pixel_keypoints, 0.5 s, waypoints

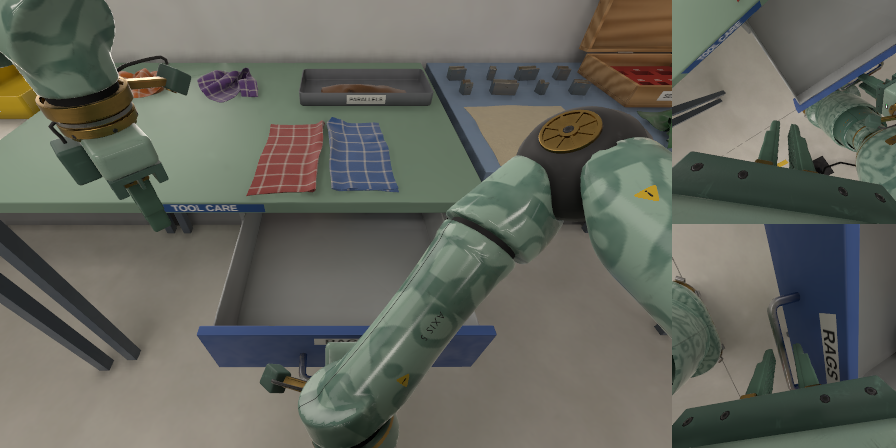R 12 236 483, 0 32 95, -1 -95 32, 26. L -218 -11 383, 0 69 72, 68 53 -51, 13. Base. Head 0 46. Camera 1284, 0 -69 -72

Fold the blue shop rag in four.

R547637326534705325531649355 L267342518323491510320465520 B500500500 E499500
